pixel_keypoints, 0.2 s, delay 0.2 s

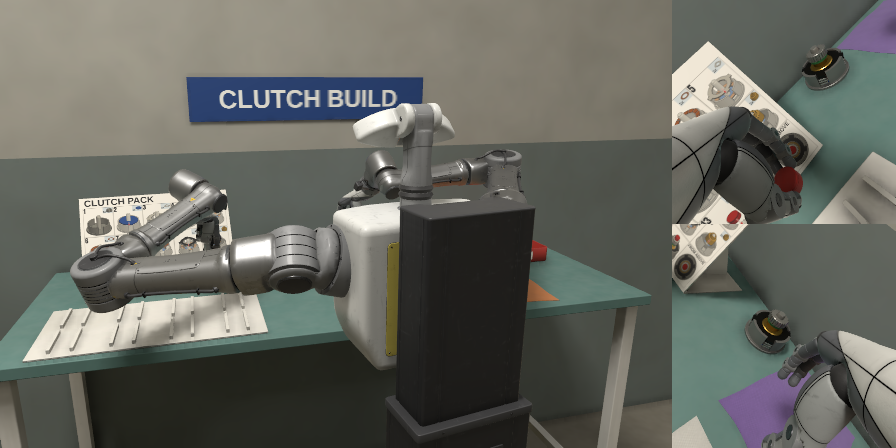R 45 21 1574, 1 97 25, -67 -18 72, 65, tips 12 10 134, 26 92 135, 7 92 136, -11 44 71. L -349 81 1444, 0 97 24, -2 24 -97, 25, tips 15 -28 134, 26 -68 135, 7 -71 135, -11 -46 60. Base. Camera 564, 0 -97 -25

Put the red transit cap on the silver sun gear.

R514451500524513498503505502t500500500i500500500m500500500r500500499 L401471533402534538406529527t502479494i498510497m500511496r500500500 B500500500
